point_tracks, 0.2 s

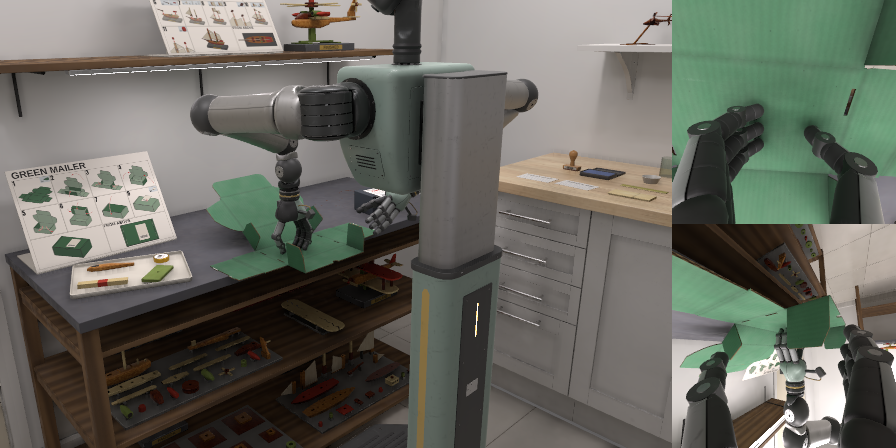R 96 -21 1806, -83 56 1, 22 34 -92, 126, tips 0 -76 145, 23 74 147, 0 74 147, -23 74 146. L -132 66 1758, 1 95 32, -72 23 -65, 46, tips 0 33 144, 23 -31 146, 0 -31 146, -23 -31 146. Base. Camera 1423, -1 -95 -31
0: (398.9, 194.1, 1.804)
1: (360.3, 208.6, 1.873)
2: (373.0, 224.2, 1.739)
3: (0.000, -0.076, 0.145)
4: (0.023, 0.074, 0.147)
5: (0.000, 0.074, 0.147)
6: (-0.023, 0.074, 0.146)
10: (289.0, 206.5, 1.720)
11: (281.9, 247.9, 1.736)
12: (299.1, 242.3, 1.779)
13: (0.000, 0.033, 0.144)
14: (0.023, -0.031, 0.146)
15: (0.000, -0.031, 0.146)
16: (-0.023, -0.031, 0.146)
base: (0.000, 0.000, 0.000)

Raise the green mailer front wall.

0: (400.0, 199.6, 1.813)
1: (356.3, 202.3, 1.859)
2: (374.7, 233.1, 1.761)
3: (0.000, -0.076, 0.144)
6: (-0.023, 0.074, 0.147)
10: (288.5, 208.7, 1.720)
11: (281.5, 250.1, 1.737)
12: (299.2, 244.2, 1.781)
13: (0.000, 0.035, 0.145)
14: (0.023, -0.031, 0.147)
15: (0.000, -0.032, 0.146)
